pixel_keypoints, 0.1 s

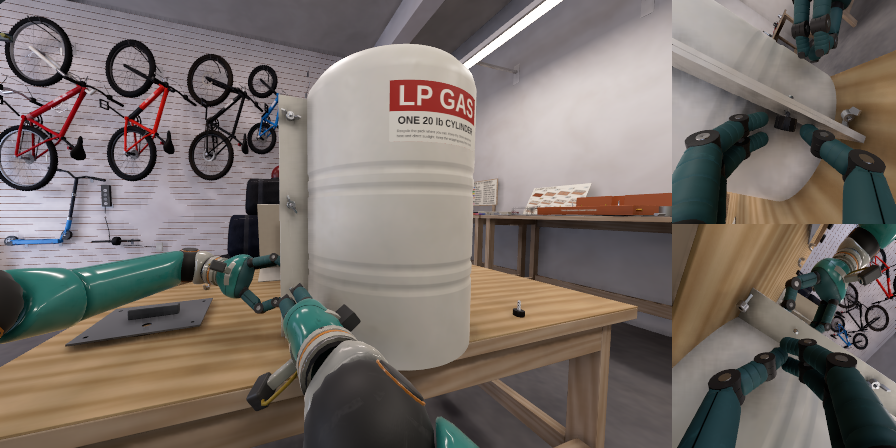R -50 133 351, -29 6 95, -58 -80 -13, 0, tips 0 -5 145, 12 4 146, -12 4 146. L -97 126 453, 97 16 -17, -21 91 -36, 32, tips 0 25 145, 12 -24 147, -12 -24 146. Base. Head 6 3. Camera 853, 0 -100 -5

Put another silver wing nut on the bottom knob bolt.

Rt500503499i500497499m500498499 L399574498449609501455575496t500498500i500501500m500501500 B500500500
